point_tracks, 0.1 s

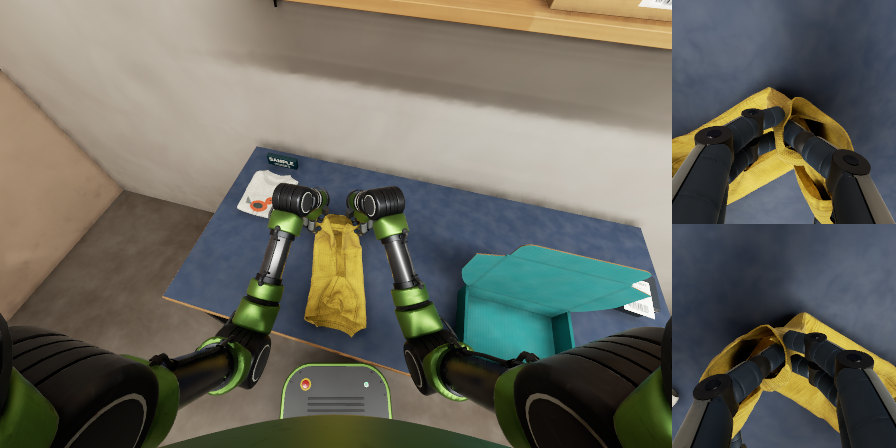R 67 6 866, 0 47 88, 60 71 -37, 0, tips 0 -7 146, 12 8 148, -12 10 147. L -57 -1 872, 0 47 88, 61 -70 37, 0, tips 0 4 146, 12 -8 148, -12 -9 145. Base. Head 0 58. Camera 880, 0 -53 -85
0: (359.6, 204.6, 0.760)
1: (354.5, 222.6, 0.870)
2: (358.6, 227.2, 0.862)
3: (0.000, -0.007, 0.146)
4: (0.012, 0.008, 0.148)
5: (-0.012, 0.010, 0.147)
10: (314.3, 202.1, 0.766)
11: (318.8, 220.4, 0.876)
12: (314.8, 224.8, 0.869)
13: (0.000, 0.004, 0.146)
14: (0.012, -0.008, 0.148)
15: (-0.012, -0.009, 0.145)
base: (0.000, 0.000, 0.000)
head: (0.002, 1.012)

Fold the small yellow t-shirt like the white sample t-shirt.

0: (359.7, 204.8, 0.758)
1: (354.6, 222.9, 0.868)
2: (358.7, 227.5, 0.861)
3: (0.000, 0.012, 0.137)
4: (0.012, -0.008, 0.141)
5: (-0.012, -0.005, 0.141)
10: (314.0, 202.2, 0.764)
11: (318.6, 220.5, 0.874)
12: (314.6, 225.0, 0.867)
13: (0.000, -0.014, 0.137)
14: (0.012, 0.008, 0.141)
15: (-0.012, 0.000, 0.142)
